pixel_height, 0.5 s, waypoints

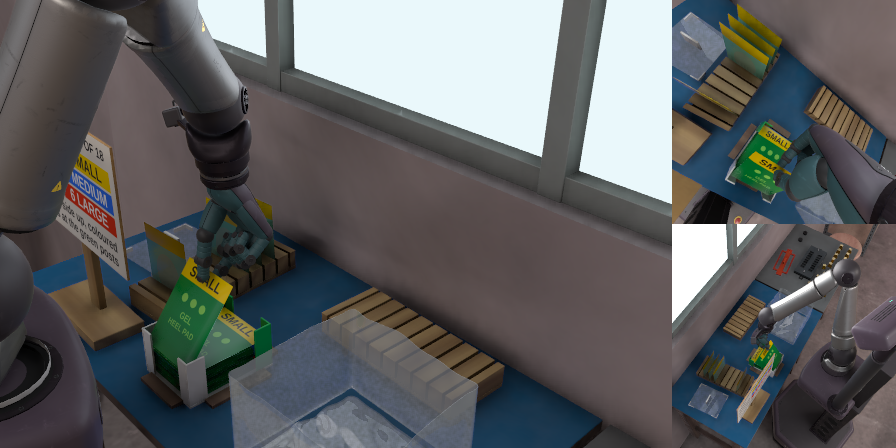R -159 559 893, -40 84 -36, 65 54 54, 0, tips 16 38 123, 16 54 124, 7 45 64, -10 42 57, -22 42 52. Base. Camera 707, 0 48 88, 100 -1 0

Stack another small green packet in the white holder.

R229293104511496489513t500489501i498513501m500499506r500499506l500498504 B500500500
